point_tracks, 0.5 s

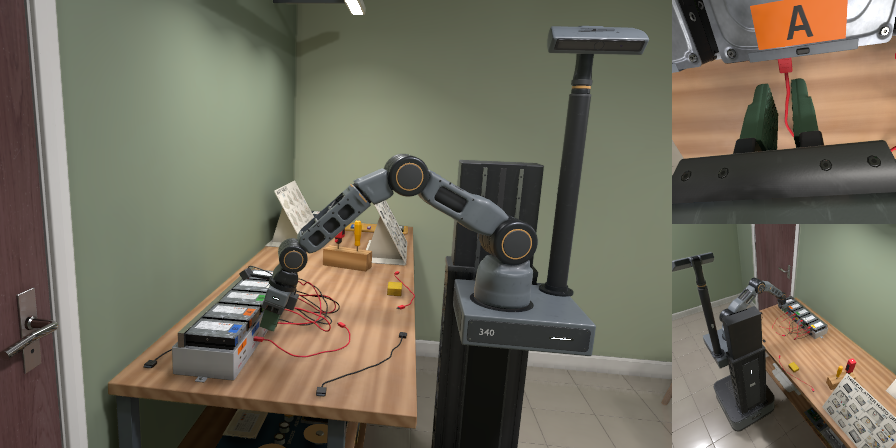R -169 250 1301, -33 92 21, 10 -19 98, 16. Base. Camera 598, 3 -98 -20
0: (283.1, 279.0, 1.276)
1: (266.8, 324.2, 1.283)
2: (270.0, 318.8, 1.319)
base: (0.000, 0.000, 0.000)

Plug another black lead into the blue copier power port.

0: (301.8, 272.0, 1.233)
1: (294.3, 323.7, 1.217)
2: (285.1, 315.4, 1.267)
